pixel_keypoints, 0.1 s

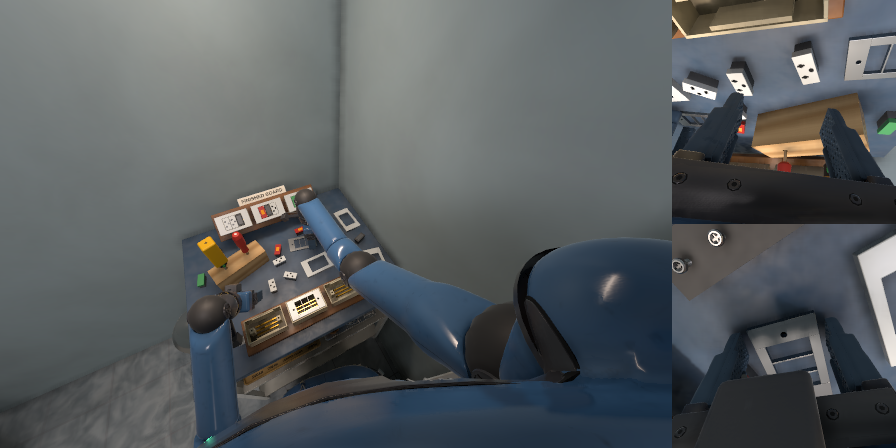R -102 60 926, 0 63 78, 16 77 -62, 73. L -275 222 686, -5 16 99, -99 9 -7, 72. Base. Camera 776, 0 -63 -78

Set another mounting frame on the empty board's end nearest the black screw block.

R472493503474508503476535503 L394618500 B500500500
